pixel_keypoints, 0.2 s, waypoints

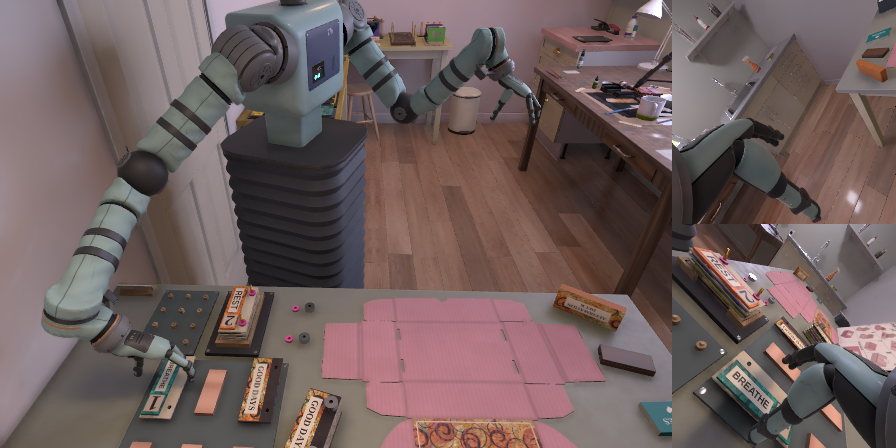R -313 272 759, 3 82 56, 100 1 -6, 81, tips 12 -10 103, 20 87 105, 5 89 105. L 467 -277 1096, 2 82 57, -92 -21 34, 81, tips 13 10 103, 18 -89 104, 3 -90 105. Base. Camera 1519, -3 -82 -57

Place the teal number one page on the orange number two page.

R311655503306721503355723503t500508501i500497500m500495500 L685272500 B500500500
